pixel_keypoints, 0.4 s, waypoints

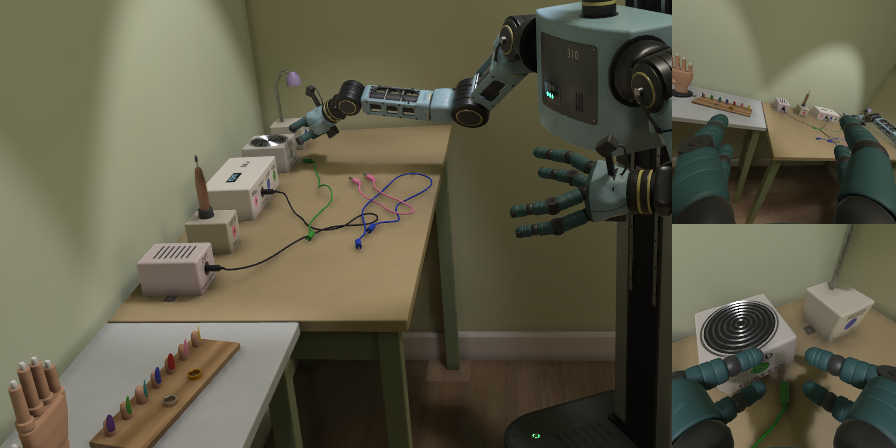R -94 -236 2329, -59 35 72, 63 -36 69, 35, tips 19 -25 110, 19 26 110, -19 26 110, -19 -26 110. L 282 -47 1242, -87 -2 50, 39 -66 65, 112, tips 19 66 131, 19 -66 131, -19 -66 131, -19 66 131. Base. Camera 1528, -11 -92 -38

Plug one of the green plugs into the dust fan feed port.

R494370509464402512474396506t500508499i500491499m500491499r500509499 L782450500 B500500500
